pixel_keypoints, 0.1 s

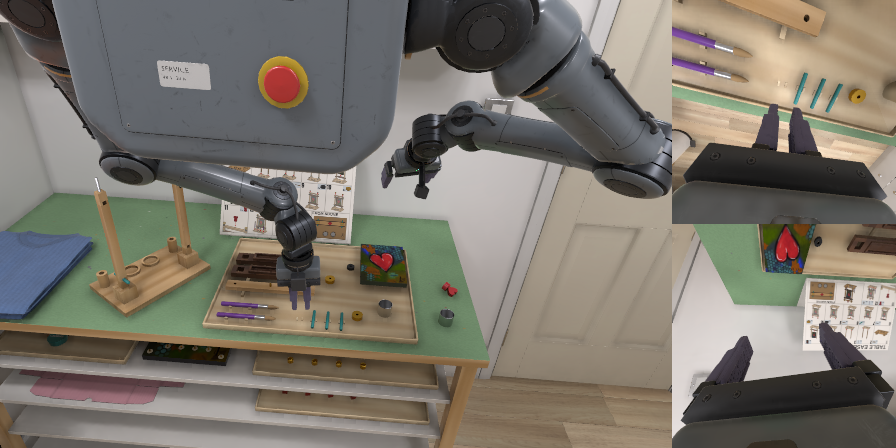R 168 -109 1071, -8 30 95, -98 13 -13, 94. L -82 184 1043, 0 82 58, 100 -3 4, 19. Base. Camera 1593, 5 -85 -52

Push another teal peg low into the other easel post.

R581398500591427500546435500 L475562512482623506466621508 B500500500
